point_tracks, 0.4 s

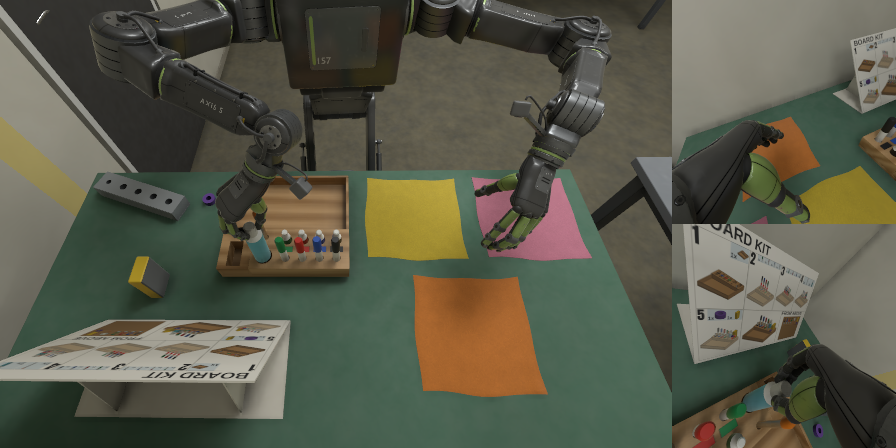R -175 10 674, -1 51 86, -83 47 -29, 16, tips 15 30 124, 24 60 125, 6 61 125, -10 43 56, -22 42 51. L 291 -14 650, -44 43 79, 8 -85 51, 96, tips 15 12 123, 21 -106 124, 4 -106 125, -13 -107 122, -28 -104 102. Base. Camera 760, -2 -51 -86
0: (234.2, 192.9, 0.571)
1: (256.9, 223.7, 0.679)
2: (241.0, 232.0, 0.668)
3: (0.015, 0.030, 0.124)
4: (0.024, 0.060, 0.125)
5: (0.006, 0.061, 0.125)
6: (-0.010, 0.043, 0.056)
7: (-0.022, 0.042, 0.051)
10: (540.4, 183.4, 0.555)
11: (479.3, 191.8, 0.679)
12: (488.3, 241.9, 0.620)
13: (0.015, 0.012, 0.123)
14: (0.021, -0.106, 0.124)
15: (0.004, -0.106, 0.125)
16: (-0.013, -0.107, 0.122)
17: (-0.028, -0.104, 0.102)
base: (0.000, 0.000, 0.000)

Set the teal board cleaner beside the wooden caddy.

0: (235.8, 197.1, 0.580)
1: (254.7, 228.4, 0.686)
2: (245.5, 233.3, 0.680)
3: (0.016, 0.051, 0.117)
4: (0.022, 0.053, 0.122)
5: (0.005, 0.049, 0.120)
6: (-0.010, 0.043, 0.055)
7: (-0.021, 0.042, 0.051)
10: (540.2, 183.4, 0.555)
11: (479.2, 191.8, 0.679)
12: (488.2, 241.8, 0.620)
